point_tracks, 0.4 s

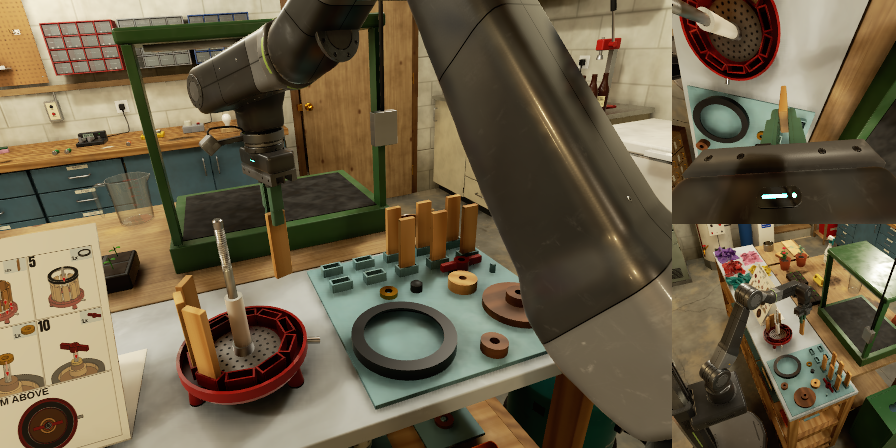R -108 -13 707, 8 91 41, -58 -29 76, 11. Base. Camera 471, -7 -91 -41
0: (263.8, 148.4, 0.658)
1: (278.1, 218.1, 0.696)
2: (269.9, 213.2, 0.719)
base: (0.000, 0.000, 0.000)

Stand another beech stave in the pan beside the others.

0: (207.9, 164.9, 0.598)
1: (226.3, 238.8, 0.641)
2: (220.0, 235.5, 0.654)
